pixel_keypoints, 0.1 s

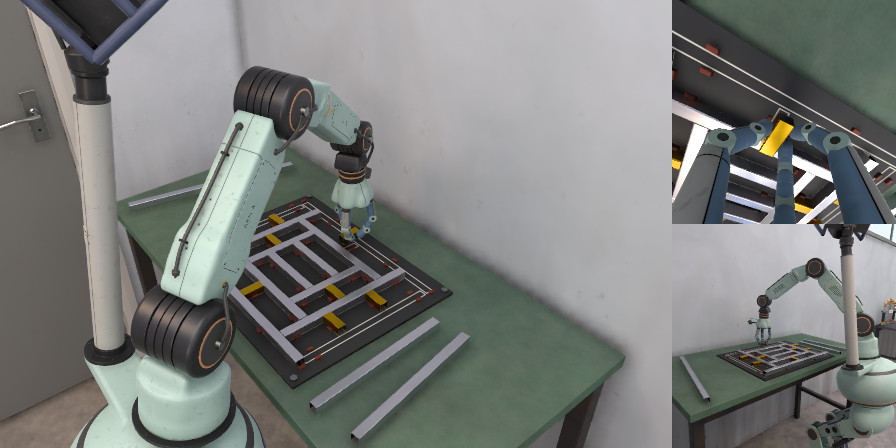R 41 20 1398, 4 82 57, 60 43 -67, 19, tips 0 -23 148, 12 9 147, -12 9 147. Base. Camera 844, -3 -83 -56

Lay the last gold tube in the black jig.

R512451510512515502518520508t500510496i498493498m502493498 B500500500
